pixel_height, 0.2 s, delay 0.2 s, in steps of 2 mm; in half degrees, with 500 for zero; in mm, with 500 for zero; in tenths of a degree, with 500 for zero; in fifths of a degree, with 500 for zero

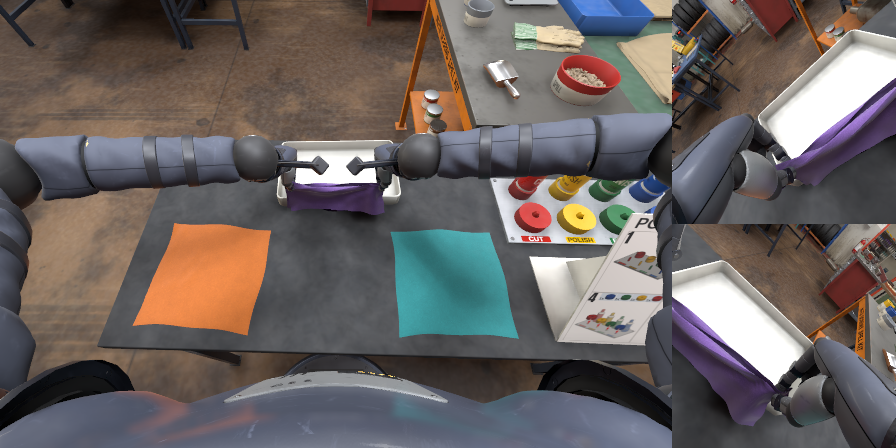R 105 548 428, 0 100 0, -15 0 99, 0, tips 15 35 124, 17 50 125, 7 45 63, -10 43 56, -22 42 51. L -106 550 425, 0 100 -1, -9 -1 -100, 0, tips 16 -39 123, 16 -54 124, 7 -45 63, -10 -43 56, -22 -41 51. Base. Head 0 60. Camera 1504, 0 87 50, 100 0 0

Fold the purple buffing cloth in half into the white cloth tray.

R379180475499500500500t504527489i505474486m500500501r500500500l500500500 L291181474499500500500t503475489i505524488m500500500r499500500l501501501 B500500500 E500500
